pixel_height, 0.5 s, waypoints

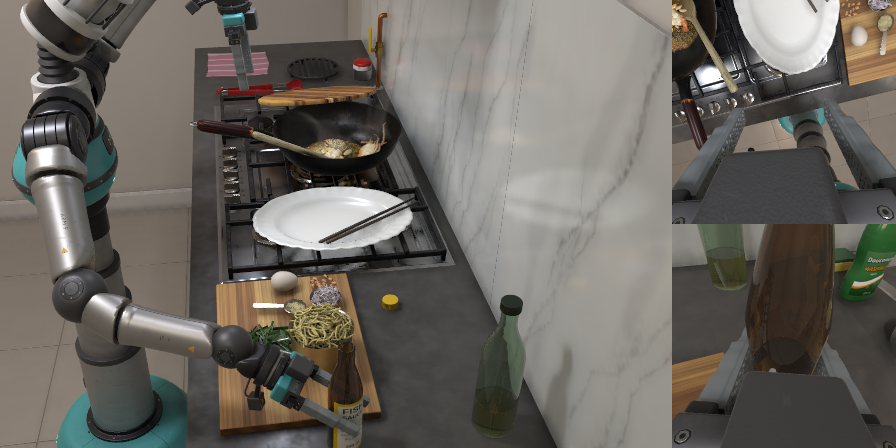R 33 944 871, 88 40 -26, -28 -1 -96, 54. L -184 626 1495, 11 99 -1, -3 0 -100, 80. Camera 1022, 0 55 83, 100 0 0

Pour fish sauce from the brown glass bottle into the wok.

R366352167500495499490 L245074396
